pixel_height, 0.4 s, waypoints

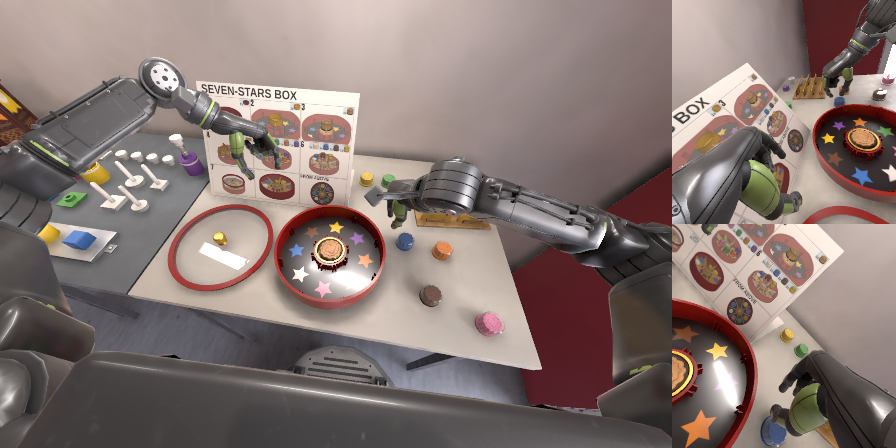R 135 418 330, 0 100 -1, -10 1 99, 10, tips 15 28 124, 15 62 125, 6 43 73, -10 40 65, -21 39 59. L -170 346 420, 20 94 -29, -84 1 -54, 33, tips 15 -14 124, 15 -80 125, 6 -43 74, -10 -40 66, -22 -39 60. Base. Camera 505, 0 80 60, 100 0 0

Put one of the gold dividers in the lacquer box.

R425204087500501500494t500505500i500496500m500500498r500501498l500500500 L263168159500500500501t500500500i500500500m500500499r500500499l500500500 B499500500
